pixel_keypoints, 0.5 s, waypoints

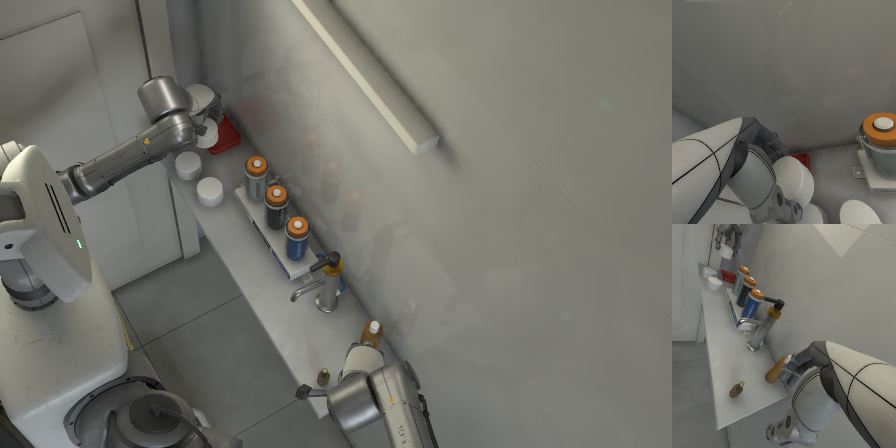R 29 291 1479, -9 50 86, 30 -81 50, 60, tips 12 13 134, 26 88 135, 7 89 135, -11 43 71. L -287 -212 1758, -8 49 87, -49 74 -47, 52, tips 12 -9 134, 26 -77 136, 7 -78 136, -11 -45 61. Base. Camera 1600, 8 -50 -86

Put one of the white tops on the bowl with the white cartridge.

R522697500508763499521701501t500500500i500500500m500500500r500500500 L409328461401392465418367461t501484499i499508499m500508498r499498500 B500500500
